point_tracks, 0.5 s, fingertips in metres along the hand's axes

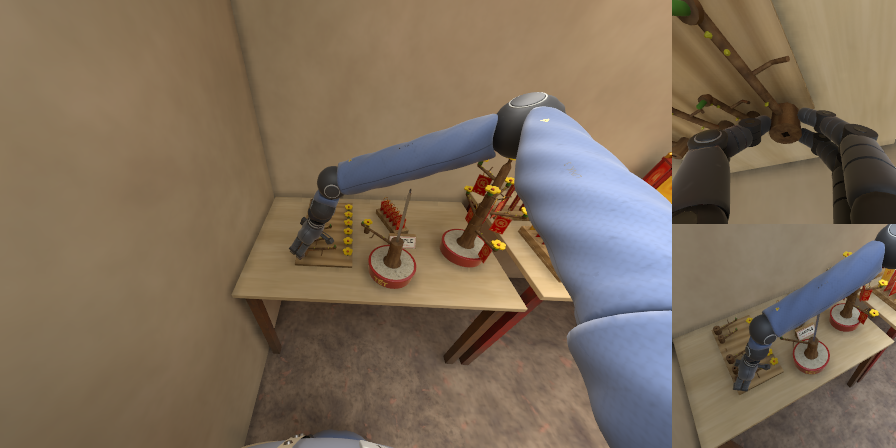R -126 91 882, -33 54 78, -55 56 -62, 33, tips 0 -28 176, 15 27 178, -15 28 178. Base. Head 3 41. Camera 720, 0 -75 -66
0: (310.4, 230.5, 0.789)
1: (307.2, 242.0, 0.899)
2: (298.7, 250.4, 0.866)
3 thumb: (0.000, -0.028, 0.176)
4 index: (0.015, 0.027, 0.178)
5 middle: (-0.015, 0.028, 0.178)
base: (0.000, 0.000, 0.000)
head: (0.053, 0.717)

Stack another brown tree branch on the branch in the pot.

0: (323.4, 205.8, 0.718)
1: (322.4, 225.8, 0.820)
2: (315.4, 231.3, 0.799)
3 thumb: (0.000, -0.014, 0.172)
4 index: (0.015, 0.017, 0.175)
5 middle: (-0.015, 0.016, 0.175)
